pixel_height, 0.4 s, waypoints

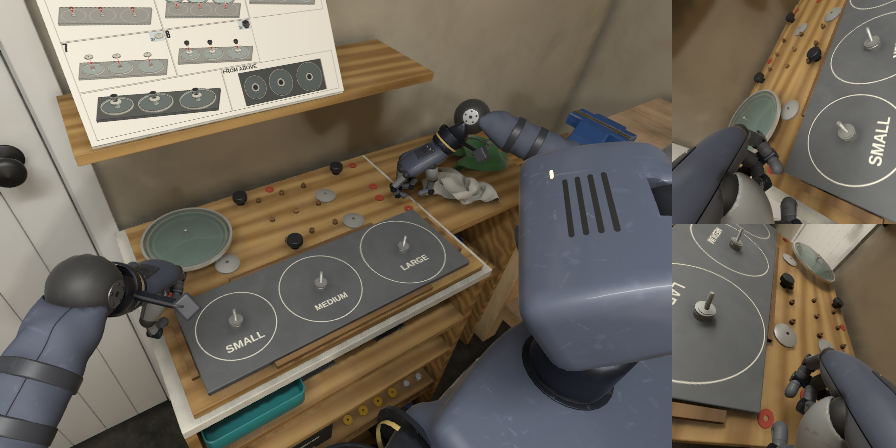R 207 618 766, 0 100 0, -98 0 -20, 15, tips 17 26 106, 17 68 108, 6 43 74, -10 40 66, -22 39 59. L -232 567 388, -7 100 1, -15 0 -99, 14, tips 18 -26 107, 17 -67 108, 7 -43 74, -10 -41 65, -22 -39 58. Base. Camera 671, 4 68 73, 100 -5 0

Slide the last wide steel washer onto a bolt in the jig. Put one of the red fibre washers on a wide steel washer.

R410197053500500500501t500500500i500501500m500499499r500500500l501500499 L135316121499500492501t500500500i500500500m500500500r500500500l501500502 B500500500
